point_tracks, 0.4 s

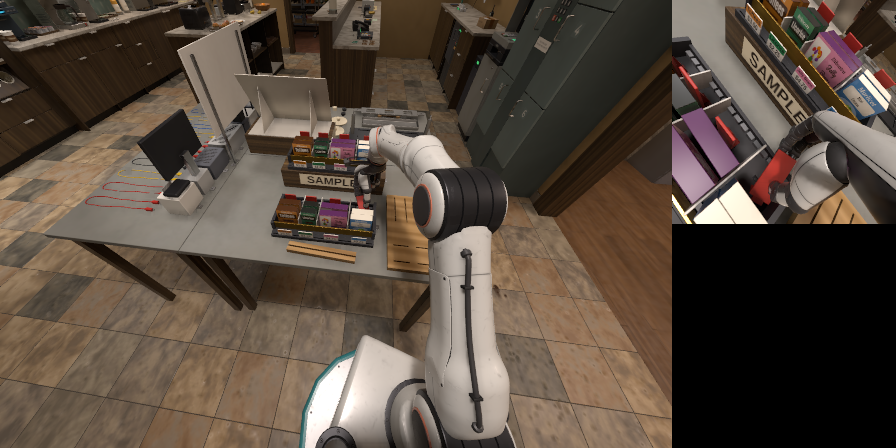R 114 -96 920, 6 84 53, -18 -52 84, 37, tips 22 38 177, 34 99 178, 9 93 178, -14 57 94, -30 56 85. Base. Camera 712, 0 -63 -77
0: (362.9, 171.3, 0.856)
1: (364.7, 202.6, 0.896)
2: (360.7, 196.6, 0.944)
3: (0.022, 0.038, 0.177)
4: (0.034, 0.099, 0.178)
5: (0.009, 0.093, 0.178)
6: (-0.014, 0.057, 0.094)
7: (-0.030, 0.056, 0.085)
base: (0.000, 0.000, 0.000)

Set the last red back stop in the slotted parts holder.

0: (363.4, 169.1, 0.844)
1: (364.9, 200.5, 0.888)
2: (361.5, 195.5, 0.928)
3: (0.022, 0.046, 0.177)
4: (0.034, 0.104, 0.178)
5: (0.009, 0.085, 0.178)
6: (-0.014, 0.058, 0.094)
